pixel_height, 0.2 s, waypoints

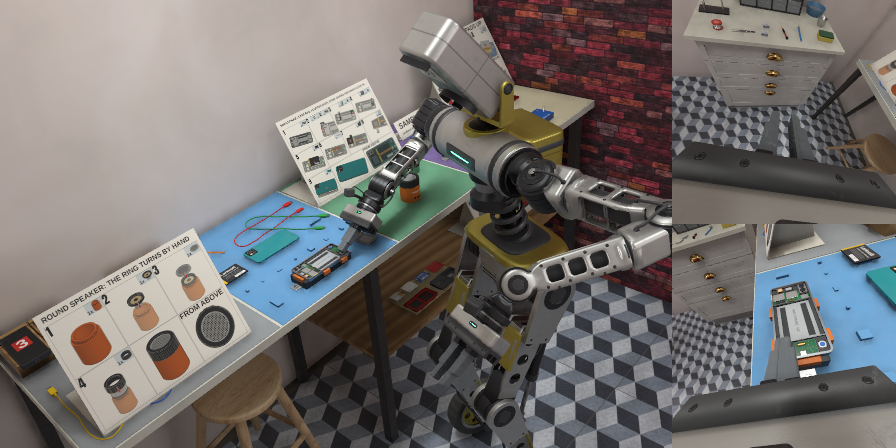R -126 1080 1588, -60 53 -60, -71 -1 71, 0. L 70 898 883, -70 59 -40, -50 0 87, 14. Base. Camera 1125, -7 53 84, 99 13 0

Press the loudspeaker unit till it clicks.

R342246048502499497500 L441375228500501500500 B499500500
